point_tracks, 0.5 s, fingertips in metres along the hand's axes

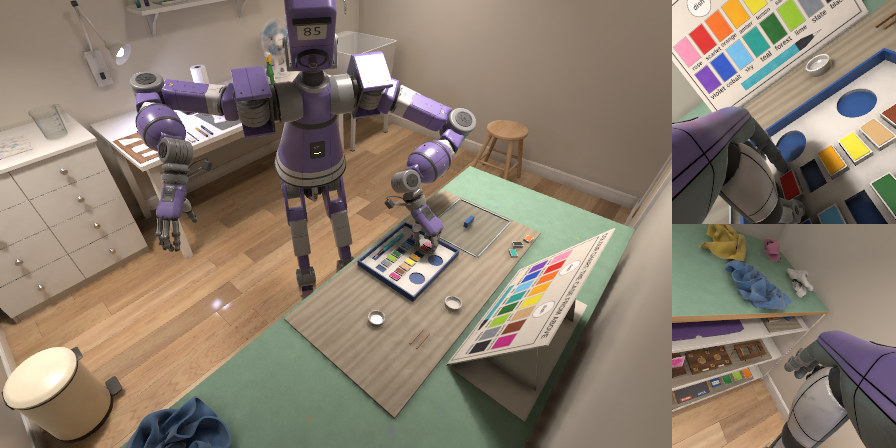R -422 24 1013, 3 76 65, -15 65 -75, 96, tips 15 -12 123, 21 106 124, 4 106 125, -13 107 122. L 284 72 1164, 3 76 64, -73 -42 54, 21, tips 15 -22 124, 15 -72 126, 7 -44 65, -10 -42 58. Base. Camera 854, -3 -76 -65
0: (169.9, 197.1, 0.935)
1: (193.1, 218.4, 1.056)
2: (173.8, 246.0, 0.970)
3 thumb: (0.015, -0.012, 0.123)
4 index: (0.021, 0.106, 0.124)
5 middle: (0.004, 0.106, 0.125)
6 ring: (-0.013, 0.107, 0.122)
10: (428.4, 216.5, 1.087)
11: (418.0, 242.5, 1.176)
12: (429.0, 248.4, 1.153)
13 thumb: (0.015, -0.022, 0.124)
14 index: (0.015, -0.072, 0.126)
15 middle: (0.007, -0.044, 0.065)
16 ring: (-0.010, -0.042, 0.058)
base: (0.000, 0.000, 0.000)

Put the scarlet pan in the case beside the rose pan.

0: (169.8, 197.0, 0.935)
1: (193.1, 218.3, 1.056)
2: (173.7, 246.0, 0.970)
10: (430.2, 213.0, 1.079)
11: (419.1, 239.4, 1.168)
12: (431.1, 245.5, 1.145)
13 thumb: (0.015, -0.020, 0.124)
14 index: (0.015, -0.073, 0.126)
15 middle: (0.007, -0.043, 0.068)
16 ring: (-0.010, -0.041, 0.060)
